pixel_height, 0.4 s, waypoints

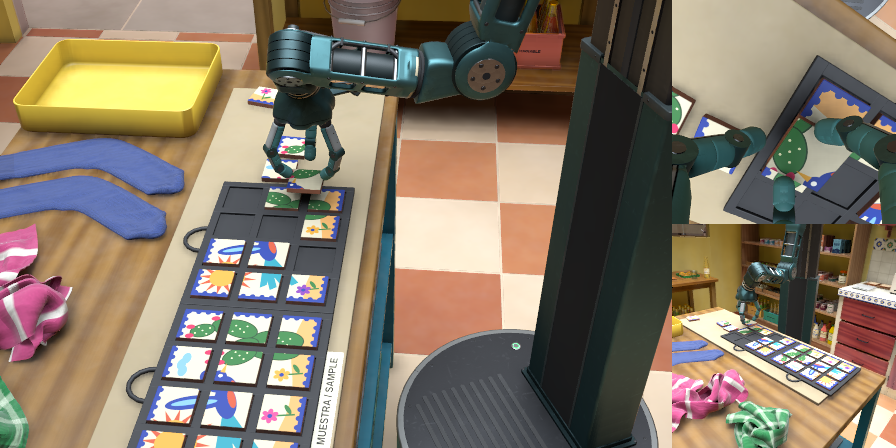R -72 810 1127, 0 100 1, -13 1 -99, 46, tips 0 -24 150, 31 18 152, -30 17 152. Base. Camera 879, -2 64 77, 100 3 0

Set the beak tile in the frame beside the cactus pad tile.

R281191060499500500485t500501500i488493496m512493496 B500500500
